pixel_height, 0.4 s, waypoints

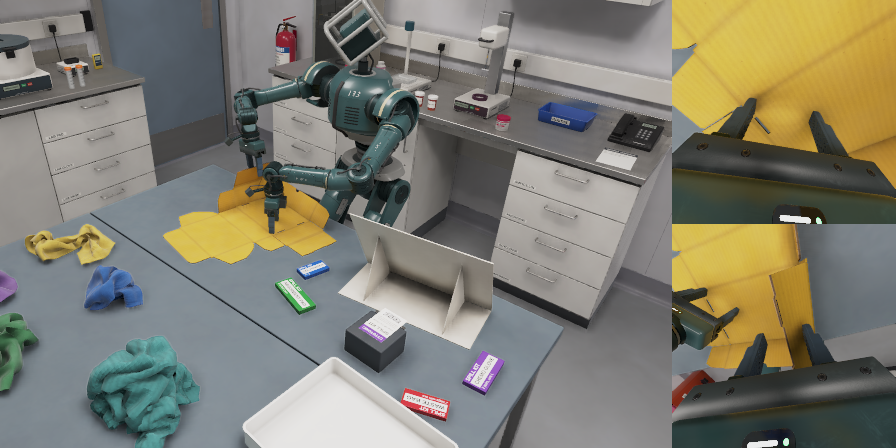R -262 887 1789, 12 98 -13, -63 18 75, 50. L -180 1013 1624, -1 100 0, 8 0 100, 75. Base. Camera 1028, 2 53 85, 100 -4 0

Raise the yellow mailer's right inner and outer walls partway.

R256162179493496496510 L274226000501500500501 B500500500
